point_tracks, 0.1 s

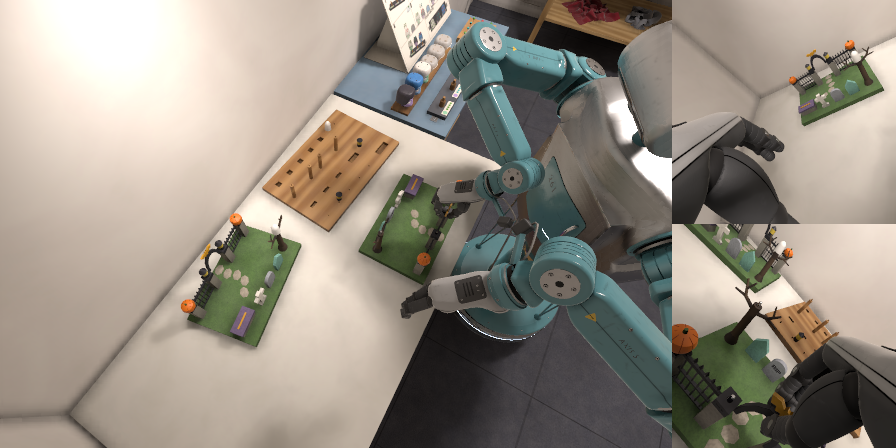R 280 -27 894, 5 45 89, -93 -29 20, 5, tips 16 34 125, 20 56 125, 4 53 125. L 183 142 616, 2 45 89, 100 -9 2, 96, tips 15 12 123, 21 -106 124, 4 -106 125. Base. Camera 941, -2 -45 -89
0: (456.7, 186.8, 0.787)
1: (449.5, 213.7, 0.891)
2: (439.7, 210.9, 0.896)
3: (0.016, 0.034, 0.125)
4: (0.020, 0.056, 0.125)
5: (0.004, 0.053, 0.125)
10: (458.8, 283.2, 0.509)
11: (471.5, 300.2, 0.617)
12: (406.3, 306.7, 0.615)
13: (0.015, 0.012, 0.123)
14: (0.021, -0.106, 0.124)
15: (0.004, -0.106, 0.125)
base: (0.000, 0.000, 0.000)

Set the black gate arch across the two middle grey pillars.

0: (458.0, 184.3, 0.778)
1: (453.4, 212.7, 0.881)
2: (437.8, 208.2, 0.889)
3: (0.016, 0.026, 0.125)
4: (0.020, 0.065, 0.125)
5: (0.004, 0.065, 0.125)
10: (458.9, 283.1, 0.509)
11: (471.5, 300.2, 0.617)
12: (406.3, 306.7, 0.615)
